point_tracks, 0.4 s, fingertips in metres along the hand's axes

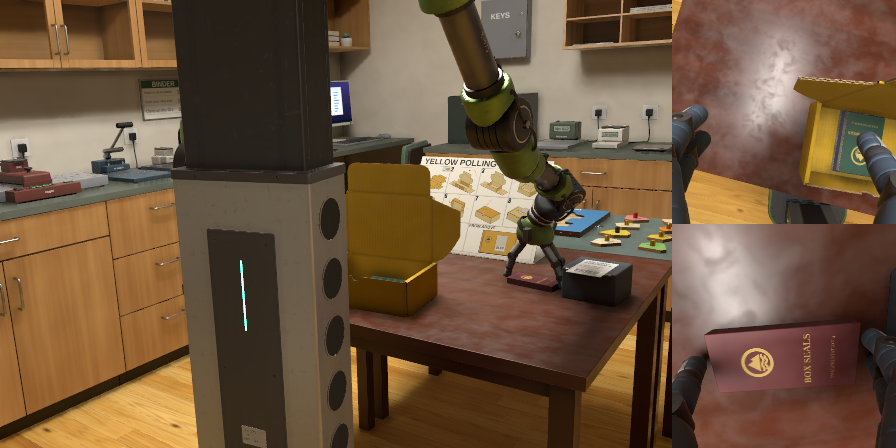R 487 130 1558, 8 97 25, 71 12 -70, 126, tips 0 -75 145, 12 71 147, -12 76 146. L -71 -88 1576, 21 81 54, 89 6 -44, 123, tips 0 71 145, 12 -70 147, -12 -69 147. Base. Camera 501, -4 -98 -21
0: (533.9, 228.8, 1.528)
1: (507.1, 270.9, 1.608)
2: (562.4, 281.6, 1.507)
3 thumb: (0.000, -0.075, 0.145)
4 index: (0.012, 0.071, 0.147)
5 middle: (-0.012, 0.076, 0.146)
10: (294.5, 144.7, 1.511)
11: (332.2, 188.5, 1.544)
12: (281.6, 186.3, 1.608)
13 thumb: (0.000, 0.071, 0.145)
14 index: (0.012, -0.070, 0.147)
15 middle: (-0.012, -0.069, 0.147)
base: (0.000, 0.000, 0.000)

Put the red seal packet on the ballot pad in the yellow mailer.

0: (533.9, 232.2, 1.529)
1: (510.6, 274.8, 1.603)
2: (558.6, 284.3, 1.514)
3 thumb: (0.000, -0.067, 0.145)
4 index: (0.012, 0.064, 0.147)
5 middle: (-0.012, 0.069, 0.147)
10: (294.5, 144.7, 1.511)
11: (332.1, 188.5, 1.544)
12: (281.5, 186.3, 1.608)
14 index: (0.012, -0.069, 0.147)
15 middle: (-0.012, -0.069, 0.146)
